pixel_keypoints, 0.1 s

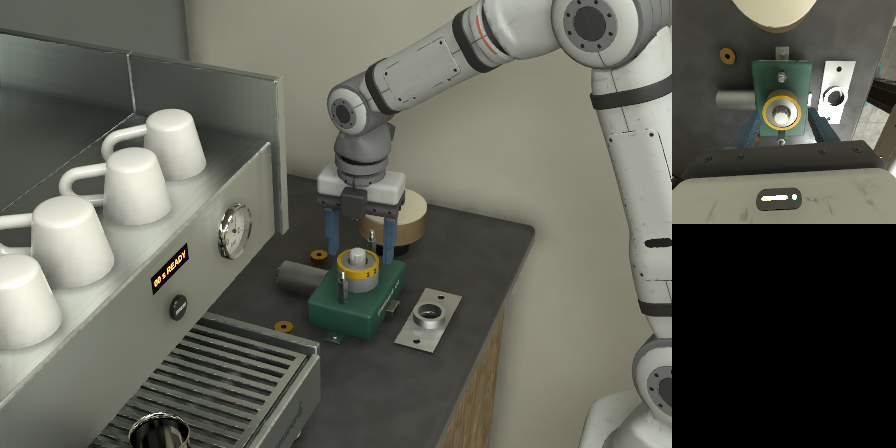R 34 35 1361, 0 84 54, 95 16 -26, 68. Base. Camera 864, 0 -84 -54

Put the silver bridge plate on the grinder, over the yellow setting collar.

R549416484518532475578527495 B500500500
